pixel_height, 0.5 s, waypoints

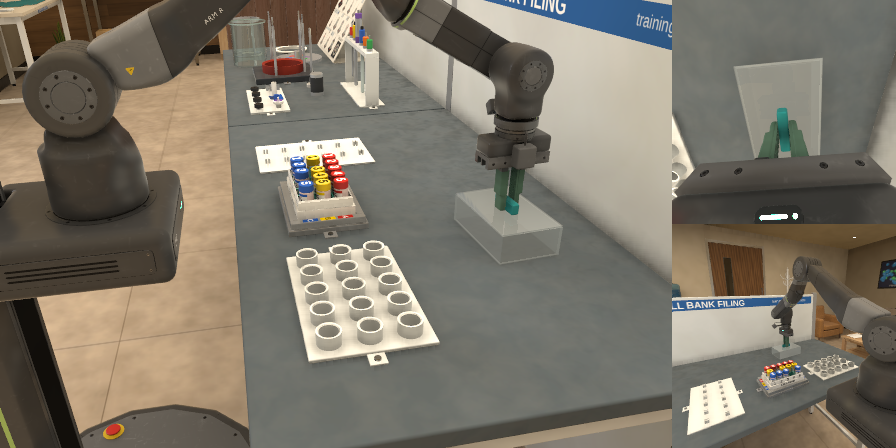R 282 434 917, 0 100 0, 97 0 25, 13. Base. Camera 502, -1 46 89, 100 3 0

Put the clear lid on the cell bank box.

R506185097500500500487 B500500500
